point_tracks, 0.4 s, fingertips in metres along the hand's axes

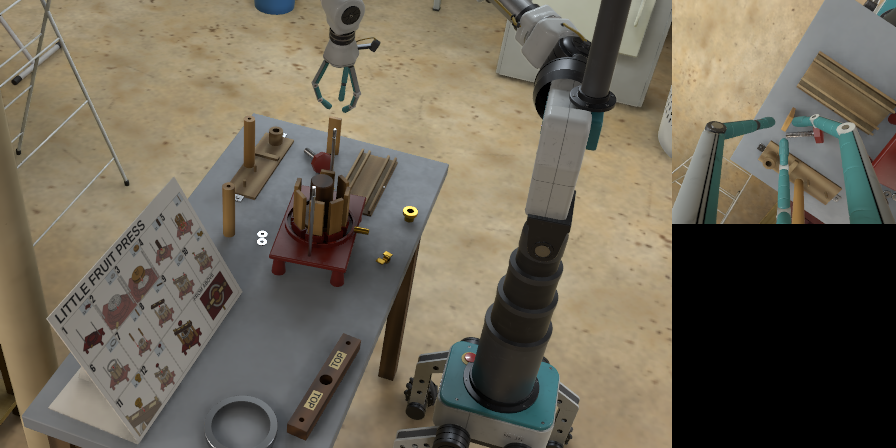R 6 -298 2202, -4 64 77, -29 73 -62, 32, tips 0 -22 199, 19 10 199, -20 11 199. Base. Camera 1378, 7 -75 -66
0: (339.6, 64.9, 2.110)
1: (340.6, 95.9, 2.218)
2: (334.6, 109.3, 2.186)
3 thumb: (0.000, -0.022, 0.199)
4 index: (0.019, 0.010, 0.199)
5 middle: (-0.020, 0.011, 0.199)
base: (0.000, 0.000, 0.000)

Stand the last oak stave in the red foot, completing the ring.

0: (339.3, 67.8, 2.121)
1: (339.3, 102.5, 2.222)
2: (334.0, 113.0, 2.191)
3 thumb: (0.000, -0.020, 0.199)
4 index: (0.015, 0.009, 0.198)
5 middle: (-0.016, 0.009, 0.198)
